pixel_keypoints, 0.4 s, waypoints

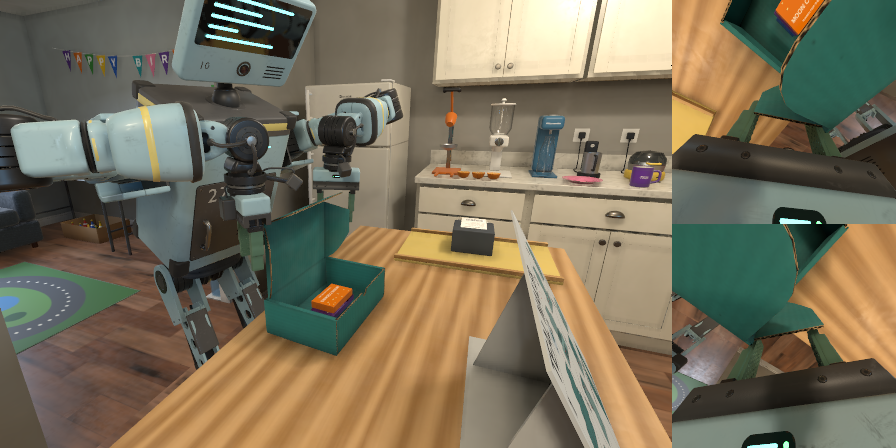R -154 58 633, -1 95 32, 49 28 -83, 62. L -1 -19 875, -2 95 32, -100 -3 2, 62. Base. Camera 1274, -1 -95 -30

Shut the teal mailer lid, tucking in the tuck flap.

R429447529426530527440553529 L499419464482492465513494465 B500500500
